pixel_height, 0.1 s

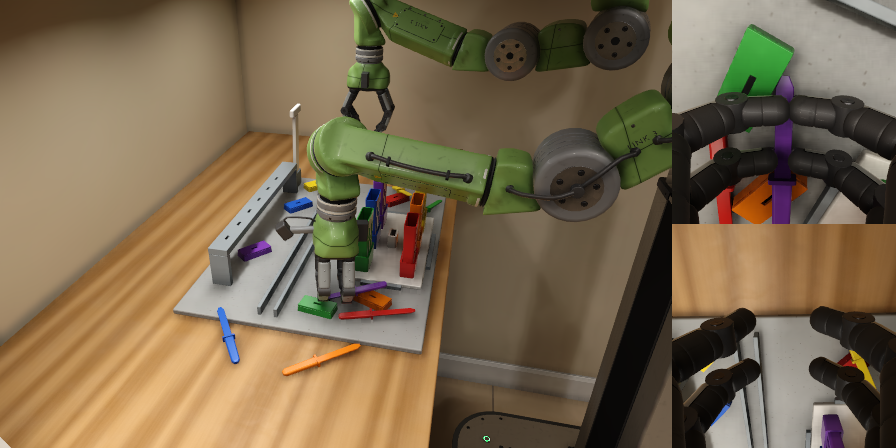R 71 410 1185, 0 100 0, 97 0 -24, 32, tips 18 -24 147, 18 24 146, -18 24 147, -18 -24 147. L -7 527 703, -4 100 -1, -9 1 100, 0, tips 18 9 129, 18 -5 128, -18 -11 131, -18 11 131. Base. Camera 549, 0 49 87, 100 0 0

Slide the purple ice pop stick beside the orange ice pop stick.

R367126140500500500501t500500500i500500500m500500500r500500500 L324294029500500500501t500501501i500499500m500504498r500496498 B500500500
